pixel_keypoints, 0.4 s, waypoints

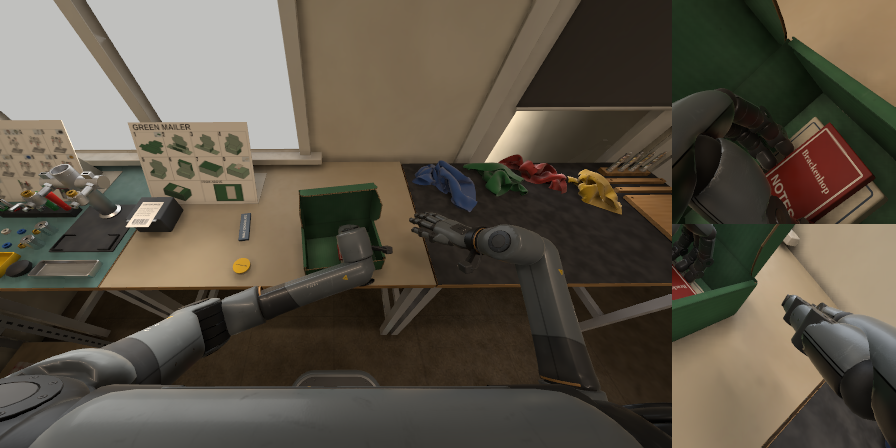R 282 69 652, -3 53 84, -42 -78 47, 28, tips 58 103 74, 33 143 97, 6 152 102, -22 144 97. L 53 82 742, -1 62 79, 4 79 -62, 57, tips 18 -8 124, 27 -82 125, 6 -81 125, -15 -78 121. Base. Head 0 52. Camera 1469, 0 -61 -79

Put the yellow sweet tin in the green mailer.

R615501500600544500590524500t500500500i500500500m500500500r500499501 L518503499516556489514517509t500513500i501486500m500484500r499482500 B500500500 E500500
